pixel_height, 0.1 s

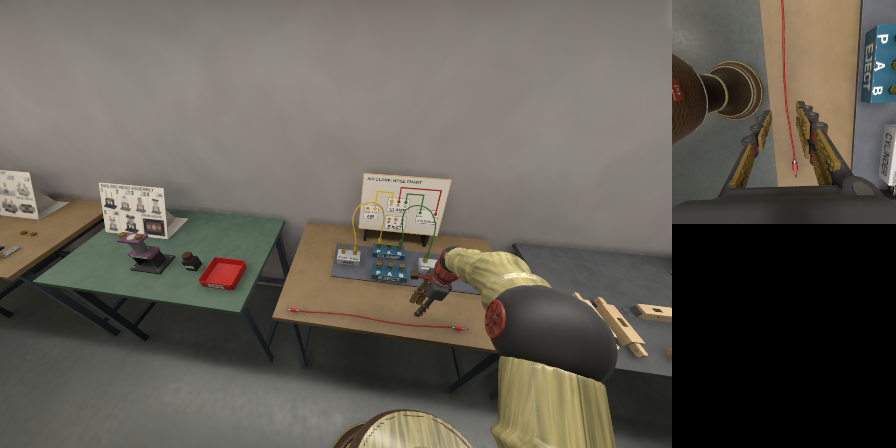R 309 795 424, -16 99 0, 17 3 98, 40. Base. Camera 960, 0 67 75, 100 0 0

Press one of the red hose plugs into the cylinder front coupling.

R419319133499487482500 B500500500
